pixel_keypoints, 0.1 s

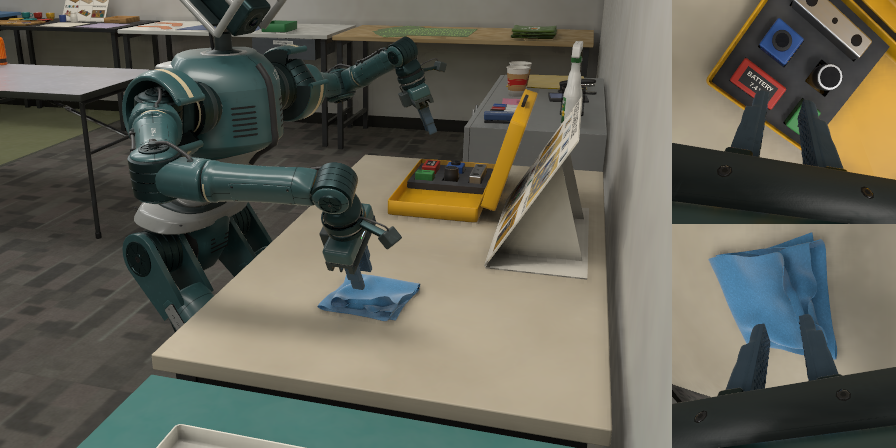R 43 85 1291, 22 66 72, -34 74 -58, 28. L 243 -250 1978, 38 85 36, 13 34 -93, 28. Base. Camera 598, -1 -94 -35

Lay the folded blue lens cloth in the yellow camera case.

R521486531535551523526580520 L577291500595358500590352500 B500500500
